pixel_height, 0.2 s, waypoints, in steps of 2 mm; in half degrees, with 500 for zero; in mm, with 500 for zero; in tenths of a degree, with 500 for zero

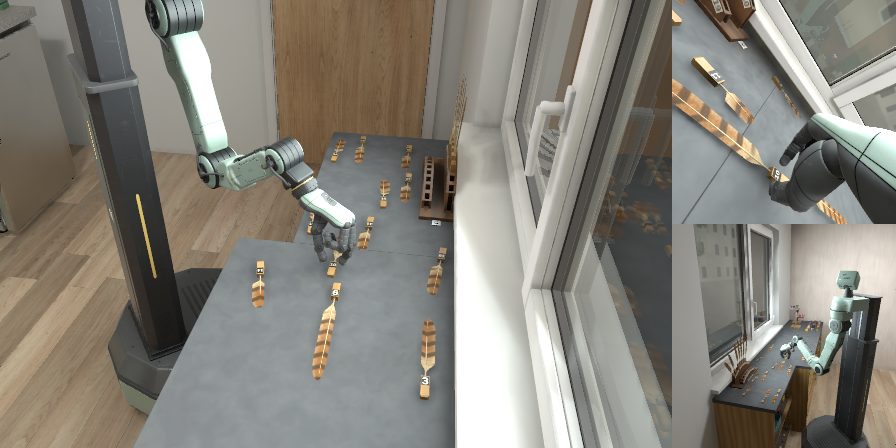R -1 851 1091, -5 95 -30, 96 -3 -27, 15, tips 20 32 149, 20 79 150, 8 52 89, -13 49 79. Base. Camera 1643, 0 57 82, 100 -1 0

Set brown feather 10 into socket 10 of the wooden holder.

R332259390500500500493t500504501i501495500m500500500 B500500500
